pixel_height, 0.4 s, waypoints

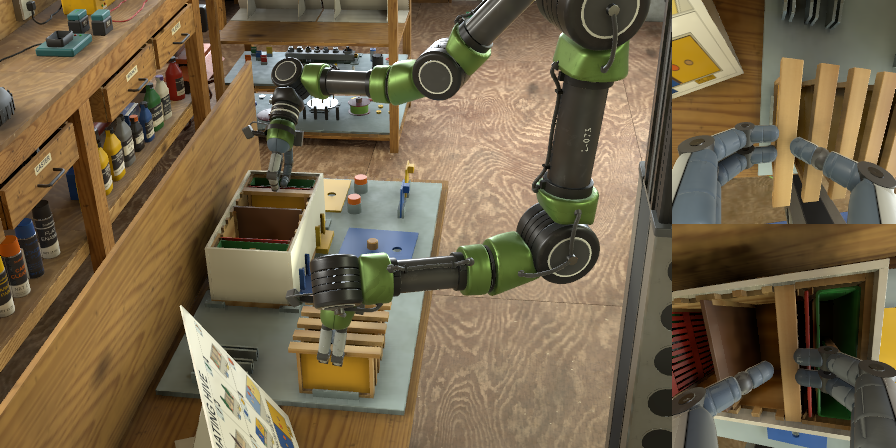R -166 946 1829, -15 97 -18, 15 20 97, 19, tips 0 -19 129, 12 18 131, -12 18 131. L -43 983 1302, -11 98 18, 18 -16 97, 11, tips 0 14 129, 12 -13 130, -12 -13 131. Base. Camera 1089, -2 49 87, 100 4 0

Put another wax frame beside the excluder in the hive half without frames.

R275184152500500500499t500500500i500500500m500500500 L331313178499501500489t500494496i500505498m500505498 B500501500
